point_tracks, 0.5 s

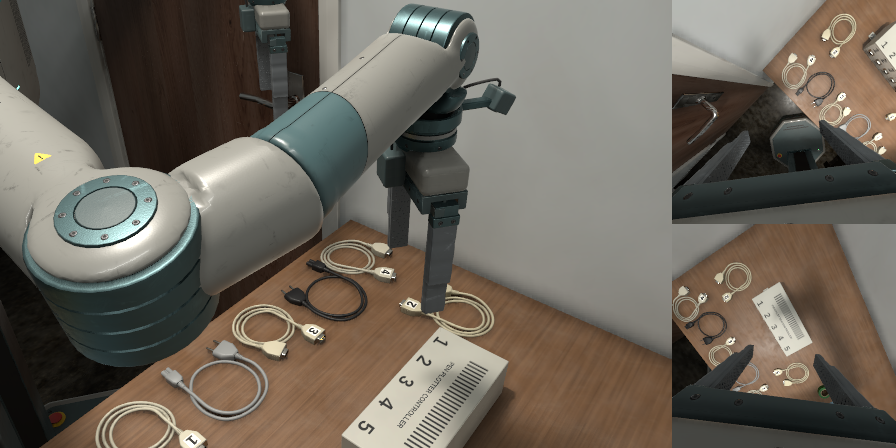R 91 50 708, 1 82 57, 23 55 -80, 111. L -110 -223 1072, 0 82 57, 26 55 -79, 128. Camera 763, 0 -82 -57
0: (420.1, 176.9, 0.640)
1: (395.8, 234.5, 0.761)
2: (433.6, 303.1, 0.656)
10: (268.1, 28.1, 1.004)
11: (280.4, 113.6, 1.013)
12: (265.0, 81.2, 1.131)

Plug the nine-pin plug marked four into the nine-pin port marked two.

0: (389.3, 175.3, 0.776)
1: (388.0, 226.7, 0.891)
2: (399.9, 276.0, 0.797)
10: (224.8, -6.2, 0.963)
11: (238.0, 83.2, 0.973)
12: (226.7, 52.8, 1.090)
